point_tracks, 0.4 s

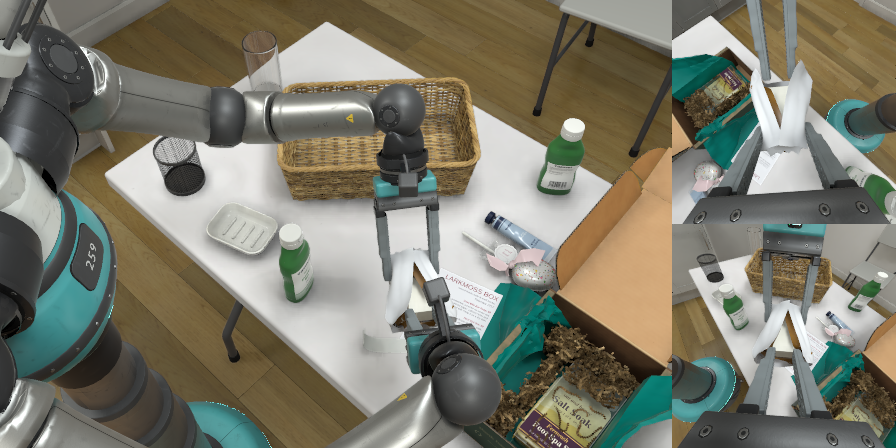R 117 122 894, -5 -19 98, 99 -12 3, 24. L 107 63 961, 11 93 36, -99 13 -4, 56. Camera 1029, -4 -59 -80
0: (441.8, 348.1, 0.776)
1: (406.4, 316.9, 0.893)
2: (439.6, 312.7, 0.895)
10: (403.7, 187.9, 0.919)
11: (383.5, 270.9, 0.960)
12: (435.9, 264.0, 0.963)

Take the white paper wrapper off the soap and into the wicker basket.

0: (438.1, 321.3, 0.780)
1: (409.9, 305.0, 0.899)
2: (431.9, 302.3, 0.900)
10: (403.7, 187.6, 0.918)
11: (386.9, 270.3, 0.960)
12: (432.4, 264.3, 0.962)
